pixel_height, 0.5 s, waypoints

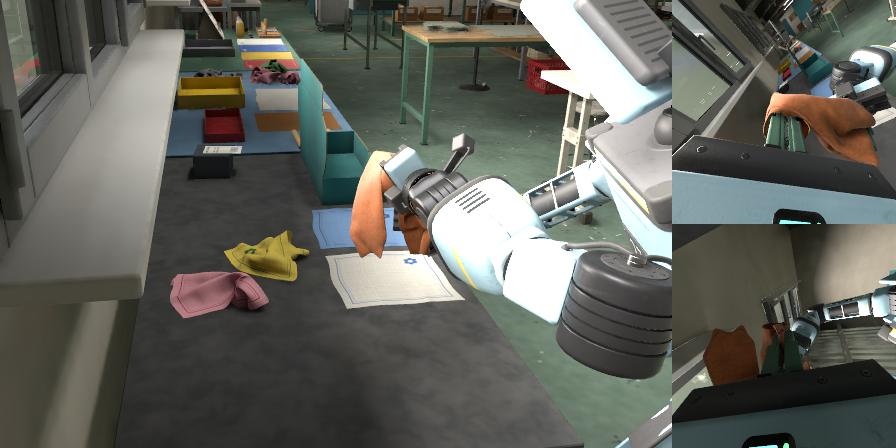R 158 475 1051, -10 0 -99, 99 0 -10, 4. L 99 352 1035, -26 10 96, 59 80 8, 2. Base. Camera 710, 1 40 92, 100 -2 0

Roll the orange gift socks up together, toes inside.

R438228249501494500496 L394174351489504541498 B500500500
